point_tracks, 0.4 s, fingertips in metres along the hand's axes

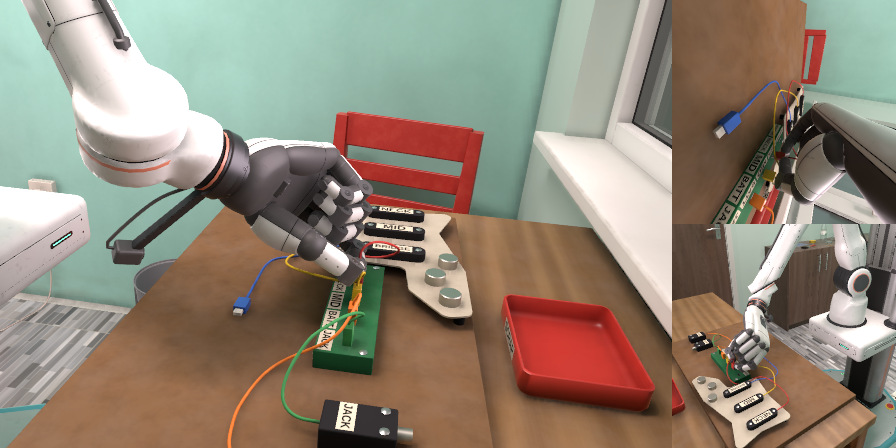R 34 53 613, 77 63 10, 14 -31 94, 0, tips 21 53 154, 26 81 157, 9 64 89, -14 61 80, -31 59 72. Base. Camera 1106, 6 -92 -40
0: (281.6, 202.1, 0.602)
1: (364.5, 273.6, 0.604)
2: (366.0, 266.6, 0.623)
3 thumb: (0.021, 0.053, 0.154)
4 index: (0.026, 0.081, 0.157)
5 middle: (0.009, 0.064, 0.089)
6 ring: (-0.014, 0.061, 0.080)
7 little: (-0.031, 0.059, 0.072)
base: (0.000, 0.000, 0.000)

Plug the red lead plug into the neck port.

0: (280.4, 206.6, 0.597)
1: (363.8, 278.2, 0.602)
2: (365.5, 270.2, 0.621)
3 thumb: (0.028, 0.079, 0.139)
4 index: (0.032, 0.054, 0.140)
5 middle: (0.009, 0.064, 0.090)
6 ring: (-0.014, 0.062, 0.079)
7 little: (-0.030, 0.059, 0.072)
